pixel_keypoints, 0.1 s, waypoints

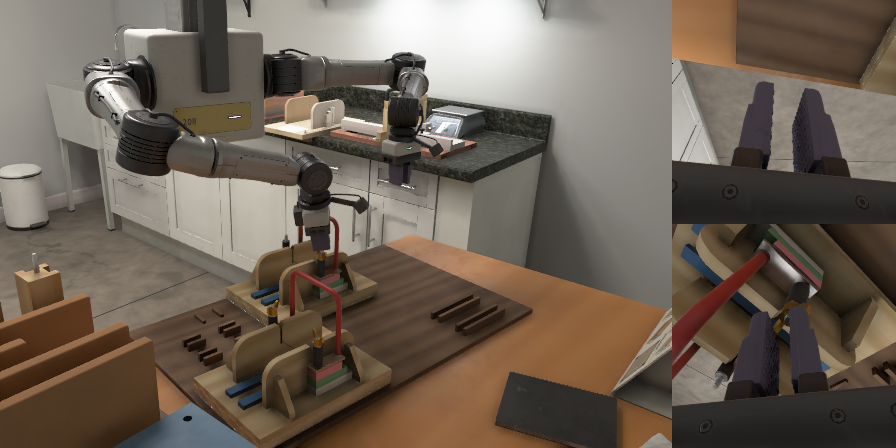R -33 40 1339, 11 84 54, 3 54 -84, 12. L 164 -116 1560, -2 93 36, -75 23 -63, 18. Base. Camera 698, 3 -93 -36

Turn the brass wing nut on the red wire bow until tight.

R477456501479523496490529504 L565363501556433499568429502 B500500500
